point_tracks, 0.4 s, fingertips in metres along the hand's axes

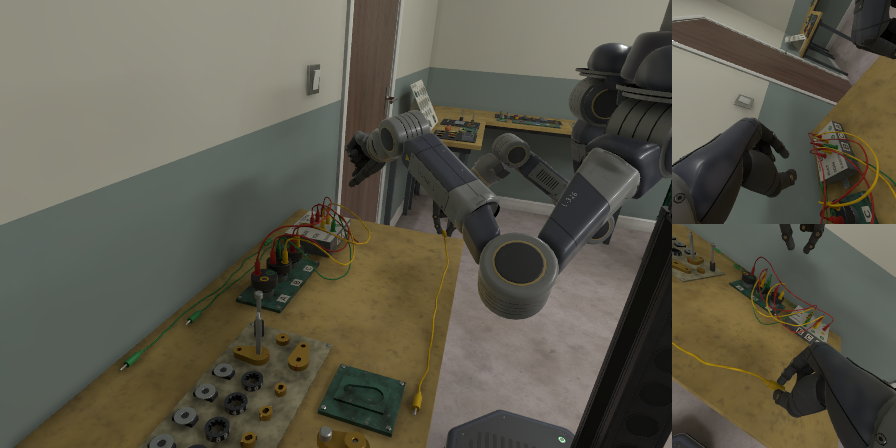R 264 13 1070, -12 96 26, -97 -17 15, 0, tips 15 36 124, 17 57 125, 7 44 64, -10 42 57, -21 40 52. L 42 -103 959, -52 56 64, -19 66 -73, 9, tips 15 -30 125, 16 -63 126, 7 -44 74, -10 -40 66, -21 -39 60. Base. Camera 1333, 6 -91 -40
0: (452.9, 179.9, 1.038)
1: (447.5, 229.1, 1.068)
2: (439.2, 227.7, 1.071)
3 thumb: (0.015, 0.036, 0.124)
4 index: (0.017, 0.057, 0.125)
5 middle: (0.007, 0.044, 0.064)
6 ring: (-0.010, 0.042, 0.057)
7 little: (-0.021, 0.040, 0.052)
10: (387.0, 138.1, 0.881)
11: (353.2, 179.8, 0.948)
12: (355.3, 172.1, 0.969)
13 thumb: (0.015, -0.030, 0.125)
14 index: (0.016, -0.063, 0.126)
15 middle: (0.007, -0.044, 0.074)
16 ring: (-0.010, -0.040, 0.066)
17 little: (-0.021, -0.039, 0.060)
base: (0.000, 0.000, 0.000)

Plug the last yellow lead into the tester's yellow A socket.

0: (435.9, 162.9, 1.069)
1: (431.7, 212.2, 1.072)
2: (423.6, 210.9, 1.072)
3 thumb: (0.017, 0.047, 0.121)
4 index: (0.018, 0.046, 0.122)
5 middle: (0.007, 0.045, 0.063)
6 ring: (-0.011, 0.043, 0.056)
7 little: (-0.021, 0.041, 0.051)
10: (386.2, 128.0, 0.916)
11: (353.7, 168.9, 0.983)
12: (355.7, 161.8, 1.004)
13 thumb: (0.014, -0.030, 0.125)
14 index: (0.016, -0.063, 0.125)
17 little: (-0.021, -0.039, 0.059)
